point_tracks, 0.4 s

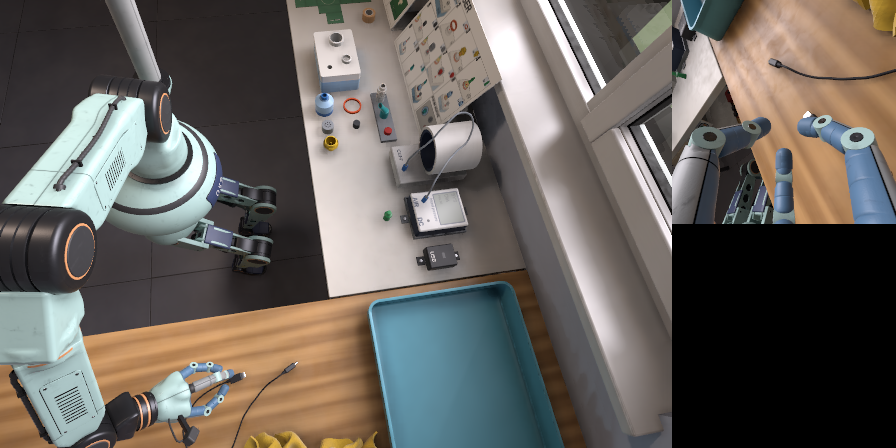R -249 337 754, 62 -1 78, -66 54 53, 31, tips 0 -23 147, 20 12 146, -20 12 146. Base. Camera 913, 3 -33 -94
0: (165.7, 399.8, 0.660)
1: (226.6, 373.6, 0.740)
2: (215.5, 380.5, 0.767)
3: (0.000, -0.023, 0.147)
4: (0.020, 0.012, 0.146)
5: (-0.020, 0.012, 0.146)
base: (0.000, 0.000, 0.000)

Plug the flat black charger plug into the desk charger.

0: (172.1, 400.8, 0.694)
1: (230.4, 377.4, 0.772)
2: (219.1, 382.0, 0.801)
3: (0.000, -0.024, 0.147)
